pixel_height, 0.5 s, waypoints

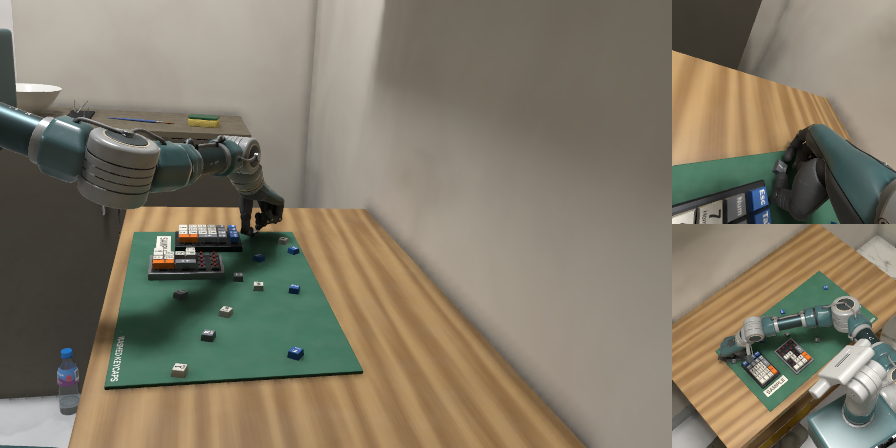R -137 451 1237, -1 100 1, 42 0 91, 8, tips 17 31 107, 18 64 108, 7 43 74, -10 40 66, -22 39 60. Base. Camera 463, 3 32 95, 100 -9 0

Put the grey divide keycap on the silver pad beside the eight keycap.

R254233010500500500496t501504500i501495500m500501500r500500499l500501499 B500500500
